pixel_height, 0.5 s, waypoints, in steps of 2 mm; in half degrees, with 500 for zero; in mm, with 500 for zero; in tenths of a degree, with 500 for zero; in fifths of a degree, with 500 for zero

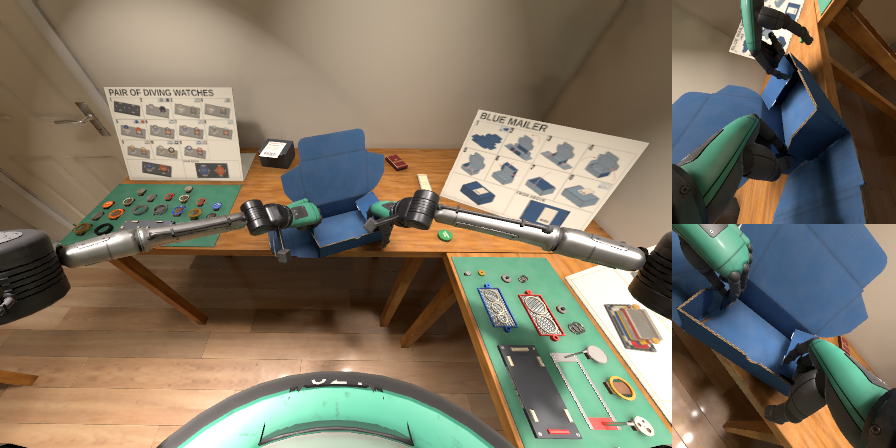R 118 505 412, 0 100 4, -35 -4 93, 49, tips 15 3 125, 15 90 125, 6 44 74, -10 41 66, -21 39 59. L -76 525 450, 0 91 42, -89 19 -41, 0, tips 15 -42 124, 17 -53 124, 6 -45 63, -10 -43 56, -22 -42 51. Base. Head 0 48. Camera 1449, 0 75 66, 100 0 0

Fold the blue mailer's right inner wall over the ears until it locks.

R377229474496494496499t500500500i500499500m499500500r500500500l500500500 L310227459499500500500t506476489i507530481m500500500r500500500l500500500 B500500500
